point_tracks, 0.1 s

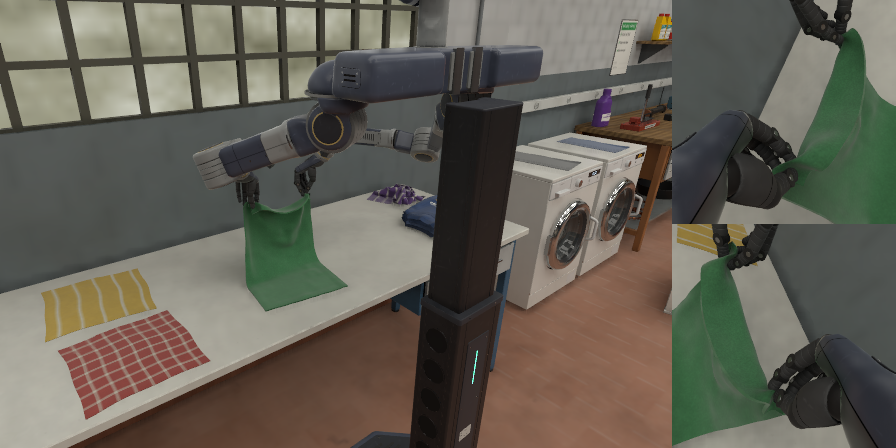R -107 -116 1634, 0 92 39, -99 -7 15, 0, tips 15 48 122, 25 56 126, 3 55 126, -12 49 122, -27 51 110. L -276 -64 1512, 0 92 39, -7 39 -92, 1, tips 18 -43 122, 23 -59 125, 3 -58 125, -13 -53 121, -28 -55 109. Base. Camera 1611, 0 -92 -40
0: (304.1, 157.7, 1.587)
1: (307.7, 190.7, 1.633)
2: (302.2, 190.4, 1.636)
3: (0.015, 0.048, 0.122)
4: (0.025, 0.056, 0.126)
5: (0.003, 0.055, 0.126)
6: (-0.012, 0.049, 0.122)
7: (-0.027, 0.051, 0.110)
10: (248.8, 168.6, 1.465)
11: (250.6, 204.9, 1.502)
12: (252.1, 202.7, 1.521)
13: (0.018, -0.043, 0.122)
14: (0.023, -0.059, 0.125)
15: (0.003, -0.058, 0.125)
16: (-0.013, -0.053, 0.121)
17: (-0.028, -0.055, 0.109)
base: (0.000, 0.000, 0.000)

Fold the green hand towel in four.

0: (301.0, 161.9, 1.609)
1: (304.5, 194.3, 1.654)
2: (299.2, 193.9, 1.658)
3: (0.019, 0.073, 0.107)
4: (0.019, 0.036, 0.117)
5: (0.005, 0.046, 0.121)
6: (-0.013, 0.050, 0.122)
10: (246.5, 172.7, 1.486)
11: (248.3, 208.3, 1.525)
12: (249.7, 206.1, 1.543)
13: (0.020, -0.069, 0.108)
14: (0.020, -0.040, 0.117)
15: (0.005, -0.050, 0.121)
16: (-0.013, -0.054, 0.121)
